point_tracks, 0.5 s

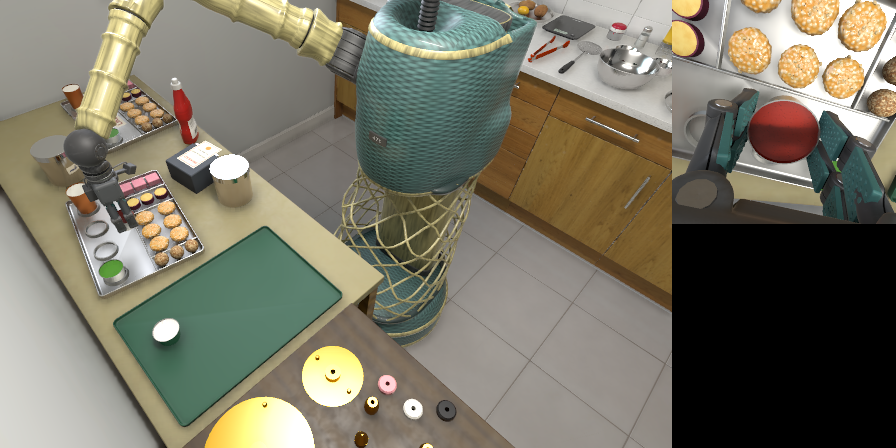R -579 -20 1123, -2 67 74, 57 61 -54, 58. Base. Camera 938, 2 -67 -74
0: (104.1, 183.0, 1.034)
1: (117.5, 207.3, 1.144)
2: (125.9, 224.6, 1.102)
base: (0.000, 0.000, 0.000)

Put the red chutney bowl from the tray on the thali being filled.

0: (71.3, 179.8, 1.066)
1: (87.3, 204.0, 1.175)
2: (94.0, 220.0, 1.135)
